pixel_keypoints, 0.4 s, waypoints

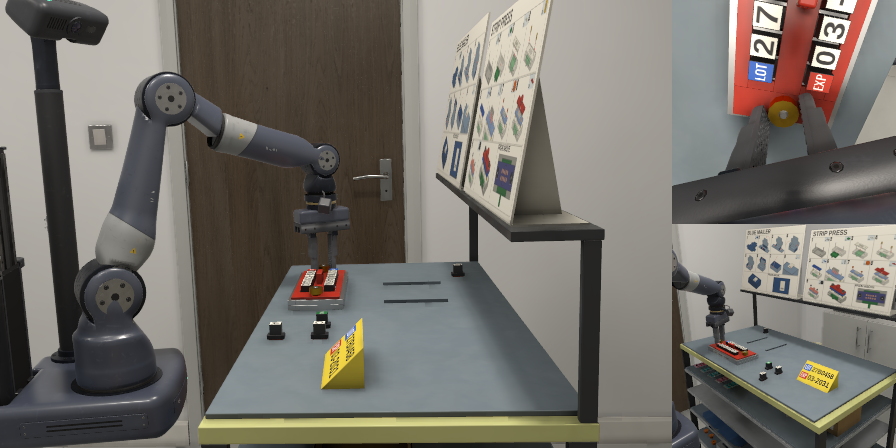R -27 86 1416, 4 99 15, -92 9 -39, 30. Base. Camera 342, -4 -99 -15

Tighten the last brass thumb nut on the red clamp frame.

R484476500495555505478561495
